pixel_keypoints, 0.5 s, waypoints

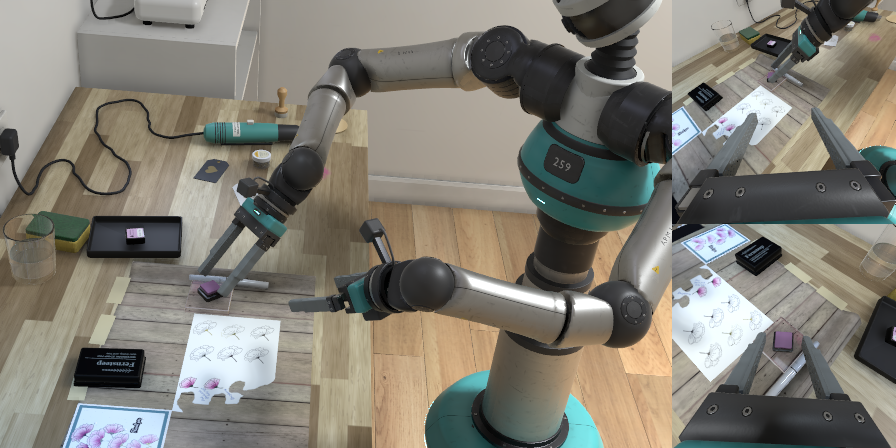R -196 89 1522, -62 78 2, -60 -49 63, 53. L -23 102 1367, -61 11 78, 72 -34 61, 80. Camera 983, 8 -82 -56

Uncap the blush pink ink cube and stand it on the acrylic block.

R453434495424543489391498501 L535595500507583500458621500
